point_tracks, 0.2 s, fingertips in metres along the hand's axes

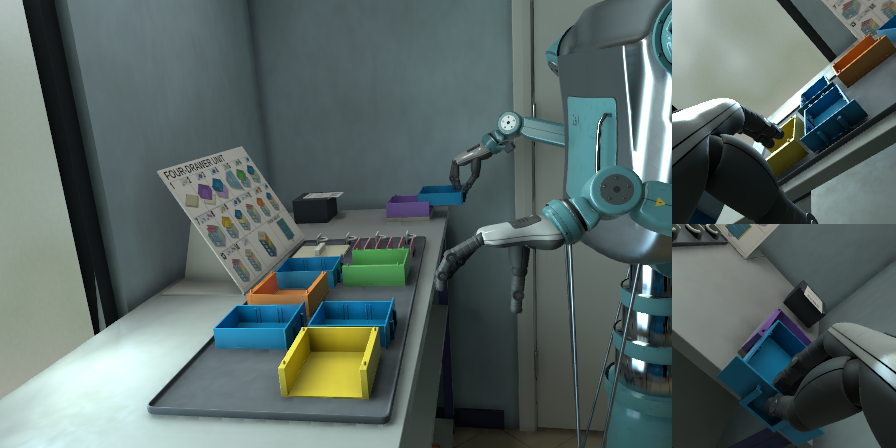R 365 -99 1574, -7 95 31, -96 -14 22, 0, tips 15 41 123, 21 52 125, 7 52 125. L 208 99 791, -33 91 23, 94 33 6, 96, tips 15 12 123, 21 -106 124, 4 -106 125. Base. Camera 1184, -9 -97 -23
0: (467.8, 147.2, 1.536)
1: (465.4, 188.9, 1.571)
2: (458.3, 188.1, 1.576)
3 thumb: (0.015, 0.041, 0.123)
4 index: (0.021, 0.052, 0.125)
5 middle: (0.007, 0.052, 0.125)
10: (512.4, 215.7, 0.764)
11: (515.6, 304.5, 0.795)
12: (441.3, 278.7, 0.788)
13 thumb: (0.015, 0.012, 0.123)
14 index: (0.021, -0.106, 0.124)
15 middle: (0.004, -0.106, 0.125)
base: (0.000, 0.000, 0.000)

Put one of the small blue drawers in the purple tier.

0: (465.6, 150.6, 1.547)
1: (463.2, 192.3, 1.578)
2: (456.2, 191.4, 1.582)
3 thumb: (0.020, 0.077, 0.103)
4 index: (0.019, 0.024, 0.108)
5 middle: (0.005, 0.041, 0.119)
10: (512.4, 215.7, 0.764)
11: (515.6, 304.6, 0.795)
12: (441.3, 278.8, 0.788)
